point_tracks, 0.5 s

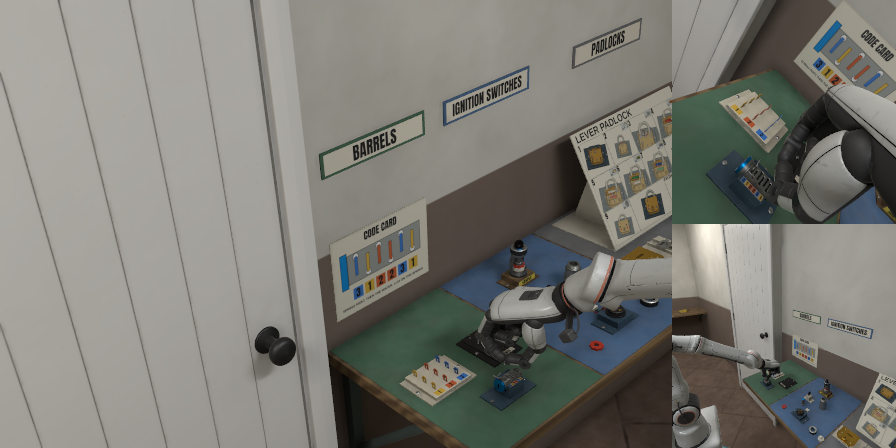R 329 267 1680, -6 81 59, -84 -36 41, 0, tips 24 57 155, 27 74 157, 9 62 97, -14 58 86, -31 57 78. Base. Camera 1144, -8 -87 -49
0: (514.8, 314.0, 1.610)
1: (508.1, 362.1, 1.676)
2: (498.7, 357.7, 1.685)
3: (0.024, 0.057, 0.155)
4: (0.027, 0.074, 0.157)
5: (0.009, 0.062, 0.097)
6: (-0.014, 0.058, 0.086)
7: (-0.031, 0.057, 0.078)
base: (0.000, 0.000, 0.000)

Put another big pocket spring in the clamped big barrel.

0: (515.7, 323.3, 1.601)
1: (509.3, 371.7, 1.666)
2: (499.5, 367.2, 1.675)
3: (0.025, 0.059, 0.154)
4: (0.027, 0.072, 0.156)
7: (-0.030, 0.057, 0.079)
